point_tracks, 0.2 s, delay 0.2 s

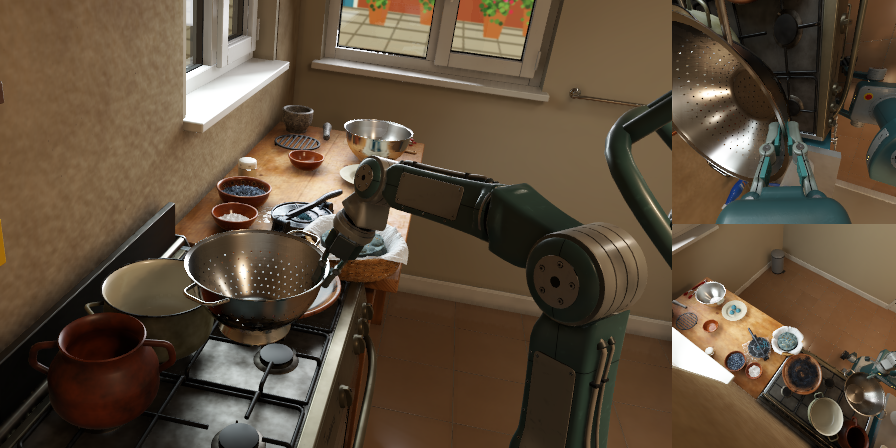R -22 89 1055, -46 76 46, 86 52 1, 6. Base. Camera 802, 10 -90 -43
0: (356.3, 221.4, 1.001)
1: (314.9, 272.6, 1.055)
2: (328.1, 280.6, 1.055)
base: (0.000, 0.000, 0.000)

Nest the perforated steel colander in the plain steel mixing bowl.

0: (357.1, 197.1, 1.044)
1: (322.3, 244.3, 1.113)
2: (331.0, 251.6, 1.109)
